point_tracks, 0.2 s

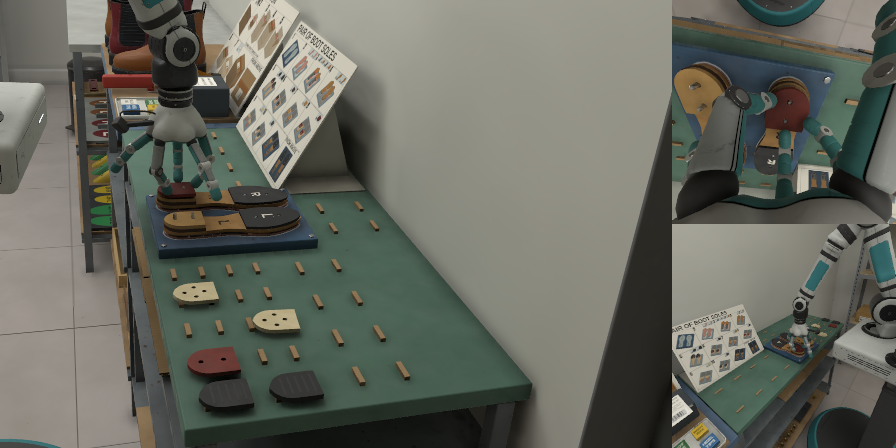R -289 -76 1463, -6 91 41, 46 -34 82, 47, tips 0 -28 147, 112 -36 129, 20 28 146, -18 27 147, -112 -37 129. Base. Camera 641, 8 -90 -42
0: (175.1, 118.2, 1.414)
1: (164.8, 187.1, 1.436)
2: (187.6, 176.0, 1.491)
3: (0.000, -0.028, 0.147)
4: (0.112, -0.036, 0.129)
5: (0.020, 0.028, 0.146)
6: (-0.018, 0.027, 0.147)
7: (-0.112, -0.037, 0.129)
base: (0.000, 0.000, 0.000)

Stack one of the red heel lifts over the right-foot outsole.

0: (174.9, 119.7, 1.415)
1: (167.3, 187.2, 1.443)
2: (185.0, 178.5, 1.486)
3: (0.000, -0.013, 0.140)
5: (0.010, 0.014, 0.140)
6: (-0.008, 0.015, 0.140)
